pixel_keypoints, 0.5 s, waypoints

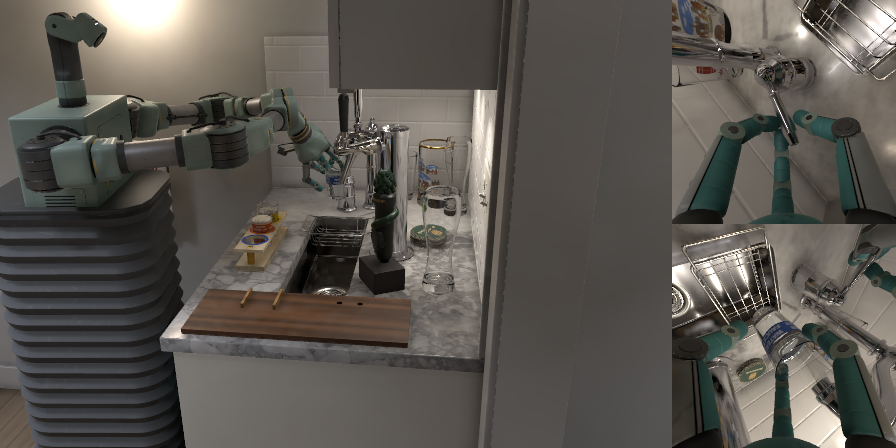R -14 -142 1760, 48 58 66, 60 -77 23, 67, tips 0 -53 146, 32 14 153, -33 16 153. L -30 -176 1935, 53 73 43, -39 66 -64, 15, tips 0 21 147, 9 -9 145, -9 -9 144. Base. Camera 678, -2 -93 -37

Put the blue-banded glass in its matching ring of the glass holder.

R472379499485437500501407498t500499500i487498497m514497498 L468365500485421495494402504t500508500i517494502m485494502 B500500500
